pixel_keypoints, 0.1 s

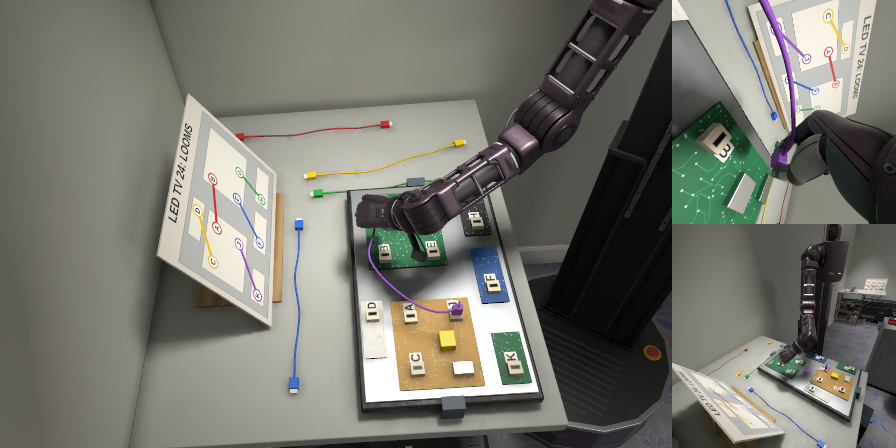R 77 -8 1195, 11 2 99, -99 -4 11, 6, tips 7 24 105, 16 47 107, 5 38 53, -9 36 47, -19 36 42. Base. Camera 1040, -6 -62 -78

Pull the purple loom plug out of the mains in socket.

R534498510542499509533499509t507520494i501480491r500500500l501500500 B500500500
